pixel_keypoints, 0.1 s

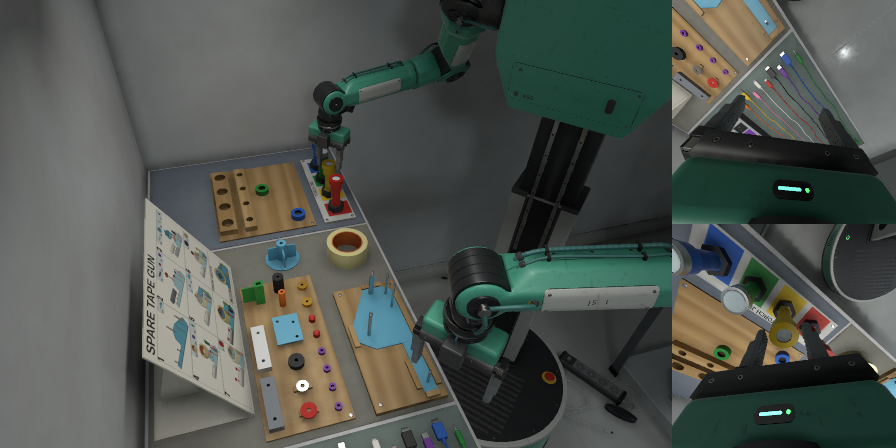R -20 -179 1442, -1 75 66, 89 31 -34, 52. L 180 232 764, 0 75 66, 82 37 -42, 110. Base. Camera 929, 1 -75 -66

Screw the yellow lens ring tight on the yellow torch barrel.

R492353501481407492505408508 L628650500654753500577690500 B500500500
